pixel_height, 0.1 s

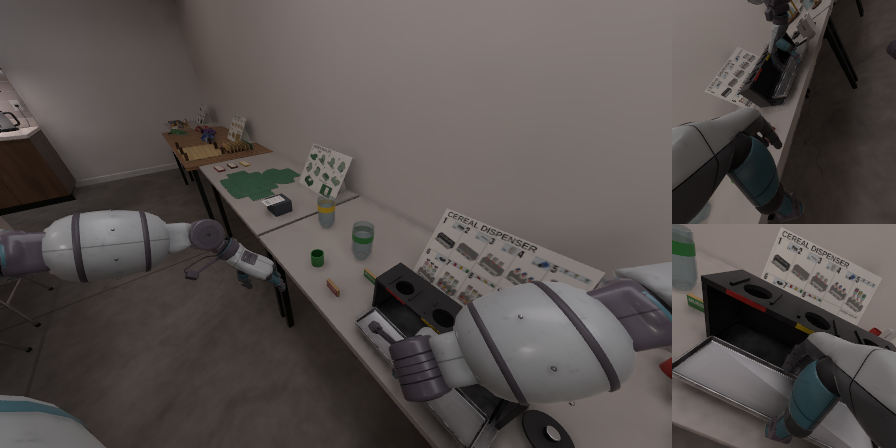R 199 629 292, -10 99 12, 81 1 59, 84, tips 22 5 153, 30 109 154, 6 110 154. L -229 573 490, 1 97 22, -100 -1 9, 59, tips 21 -3 153, 21 -112 154, 9 -54 93. Base. Camera 683, 0 56 83, 100 0 0

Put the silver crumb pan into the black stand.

R410359050500500500485t502528499i500482499m500490499 L264285110500500500499t500500500i500500500m500500500 B500500500
